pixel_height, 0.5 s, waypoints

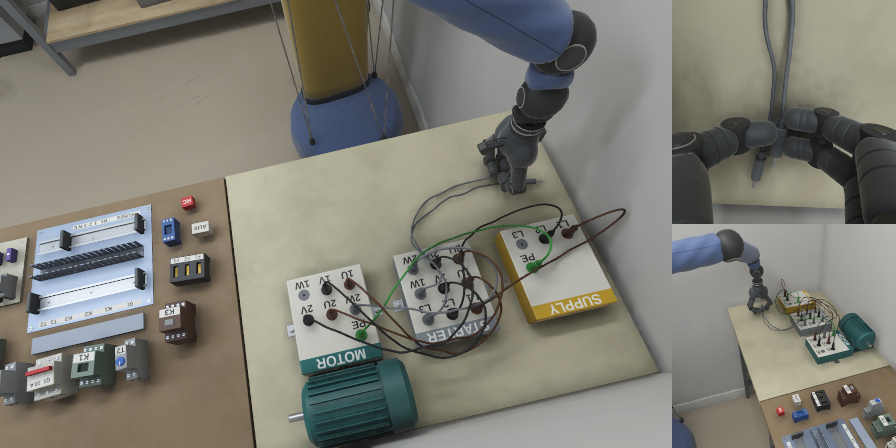R 306 829 466, 1 100 -1, -19 1 98, 4, tips 0 -18 158, 15 9 160, -15 9 160. Camera 846, -8 92 39, 100 9 0

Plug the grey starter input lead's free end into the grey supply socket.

R517146145496531491496t500507497i500493497m500493497
